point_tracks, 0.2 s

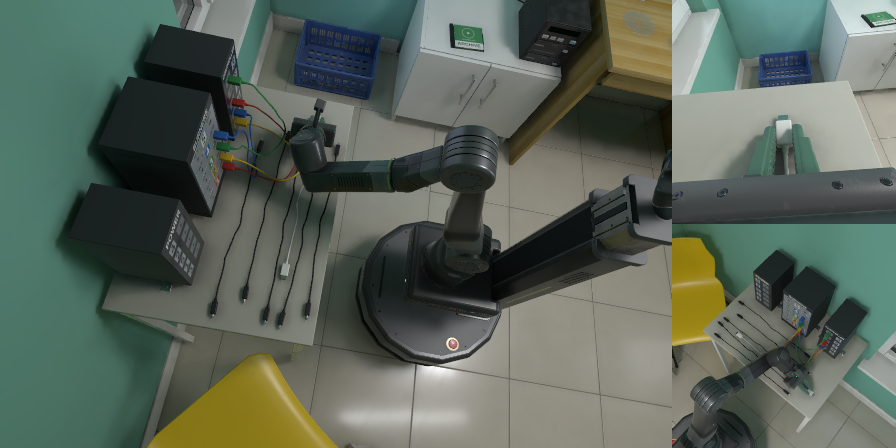R -53 -285 1136, 6 -52 85, 98 19 5, 17. Base. Camera 1754, 11 -36 -93
0: (311.5, 134.7, 1.034)
1: (309.4, 118.7, 1.135)
2: (322.5, 121.4, 1.137)
base: (0.000, 0.000, 0.000)

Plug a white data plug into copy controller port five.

0: (311.9, 133.5, 1.029)
1: (312.4, 118.1, 1.130)
2: (319.6, 119.5, 1.131)
